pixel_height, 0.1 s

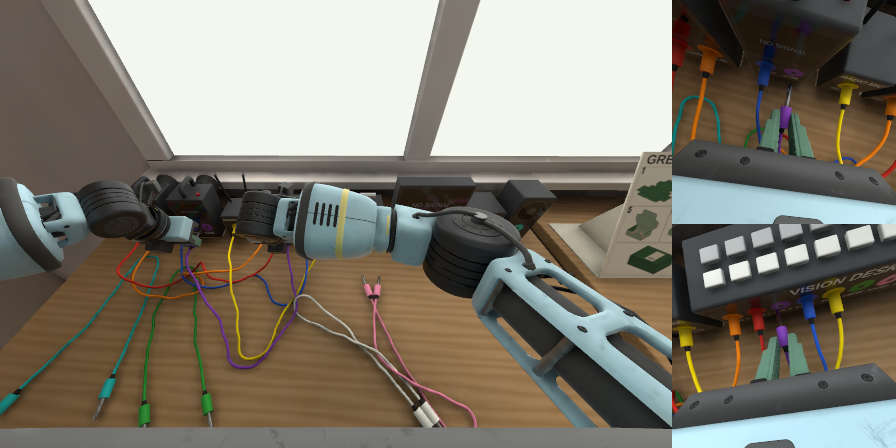R -121 438 372, 1 86 50, 100 0 -1, 13. L -358 433 360, 0 91 43, 100 0 0, 13. Base. Head 0 46. Camera 504, 0 72 70, 100 0 0

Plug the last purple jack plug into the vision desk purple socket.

R287239066500500500487 L194241060500500500487 B500500500
